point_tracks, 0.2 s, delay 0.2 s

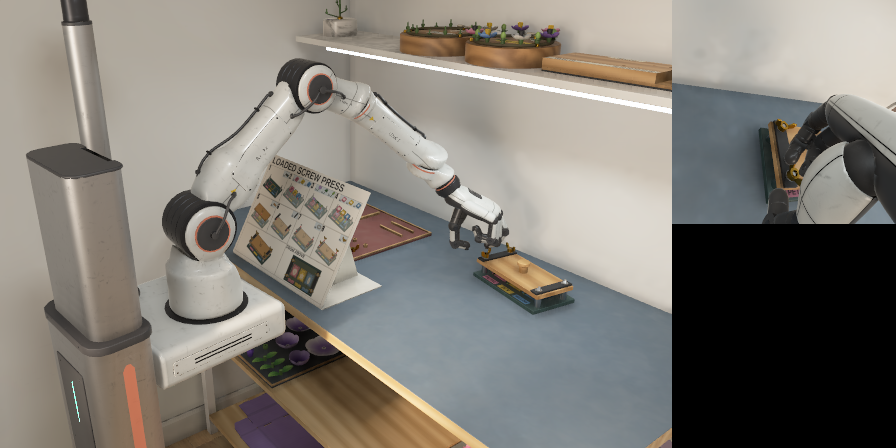R 370 69 1737, 5 92 38, 100 -2 -9, 19, tips 24 37 155, 25 93 154, 9 62 105, -14 57 94, -31 56 85. Base. Camera 799, -1 -92 -38
0: (478.1, 206.5, 1.691)
1: (469.0, 249.4, 1.738)
2: (484.3, 249.2, 1.735)
3: (0.024, 0.037, 0.155)
4: (0.025, 0.093, 0.154)
5: (0.009, 0.062, 0.105)
6: (-0.014, 0.057, 0.094)
7: (-0.031, 0.056, 0.085)
base: (0.000, 0.000, 0.000)

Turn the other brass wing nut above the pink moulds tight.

0: (482.0, 211.5, 1.661)
1: (472.2, 255.0, 1.709)
2: (488.6, 254.8, 1.706)
3: (0.023, 0.036, 0.156)
4: (0.023, 0.098, 0.158)
7: (-0.030, 0.056, 0.085)
